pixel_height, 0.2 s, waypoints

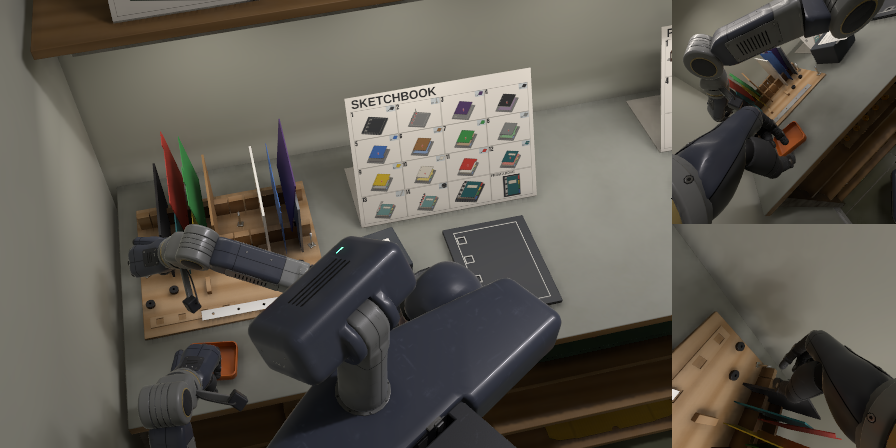R -421 1303 969, -8 81 58, -99 0 -14, 7, tips 15 31 124, 15 62 125, 7 43 74, -10 40 66, -22 39 60. L -270 1283 690, 2 99 14, -10 14 -99, 8, tips 15 -31 124, 15 -62 125, 6 -44 74, -10 -40 66, -22 -39 60. Base. Camera 1422, -3 77 63, 100 4 0

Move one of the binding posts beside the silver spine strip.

R148265111500500500501t500500500i499501500m500500500r500500500l500500500 L214381139500500500501t500500500i500499500m500500500r500500500l500500500 B500500500
